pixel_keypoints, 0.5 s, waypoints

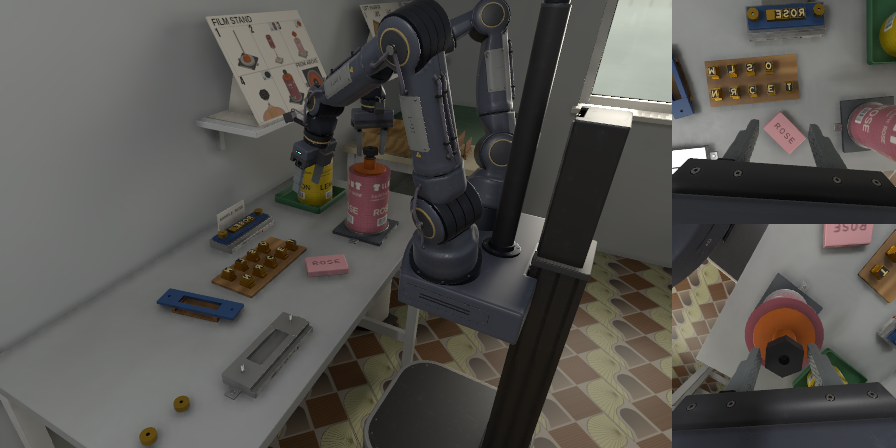R 100 -213 1280, -1 88 48, -98 10 -19, 57. L -74 -104 1110, -23 75 62, 62 -37 69, 60. Base. Camera 689, 2 -88 -48

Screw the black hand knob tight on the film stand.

R535328499536383519531397480 L480376500 B500500500
